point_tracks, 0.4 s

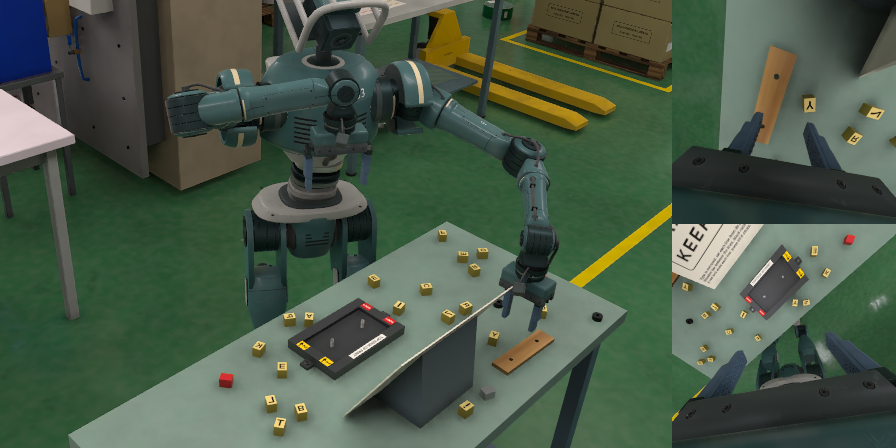R 1 -91 1675, -5 85 52, -96 10 -26, 110. L 409 211 1772, -6 85 52, -74 -39 54, 57. Base. Camera 1163, 6 -85 -52
0: (338.5, 127.7, 1.613)
1: (364.6, 177.2, 1.692)
2: (305.4, 182.4, 1.658)
10: (528.7, 273.7, 1.709)
11: (503.5, 309.7, 1.793)
12: (533.6, 325.5, 1.751)
base: (0.000, 0.000, 0.000)

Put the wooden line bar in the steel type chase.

0: (338.4, 127.7, 1.613)
1: (364.5, 177.1, 1.692)
2: (305.4, 182.3, 1.659)
10: (534.8, 285.4, 1.710)
11: (509.9, 320.7, 1.795)
12: (538.8, 337.9, 1.748)
